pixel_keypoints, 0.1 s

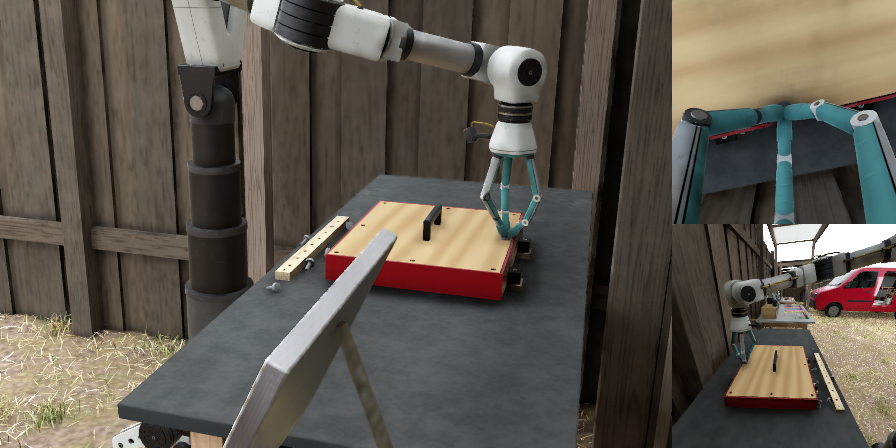R 312 12 1467, 0 95 30, 89 -14 44, 0, tips 0 -6 198, 5 3 198, -6 4 199. Base. Camera 521, 0 -96 -30

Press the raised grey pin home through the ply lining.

R674387494661486491677482497t500487501i511506501m491505500 B500500500
